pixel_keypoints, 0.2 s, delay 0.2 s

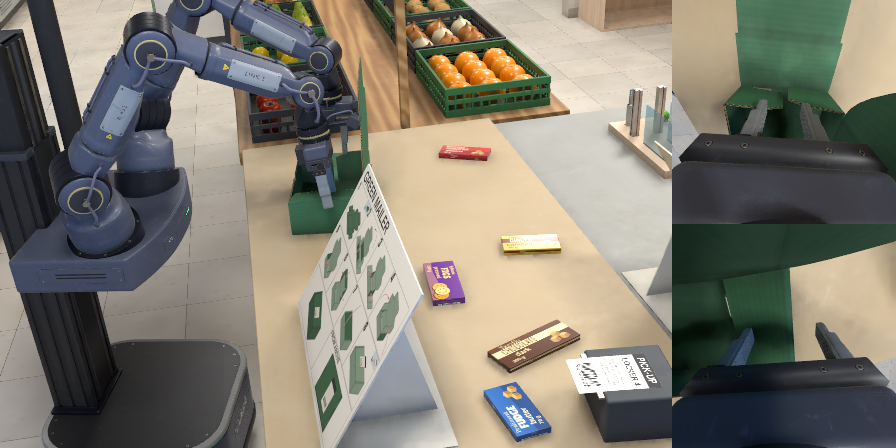R -15 -62 1762, 22 91 36, -5 38 -92, 84. L -8 -174 1977, 8 88 47, 100 -5 -8, 45. Base. Camera 859, -9 -88 -47

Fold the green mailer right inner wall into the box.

R477392492493447496492477520 L492319502511390502481393502 B500500500
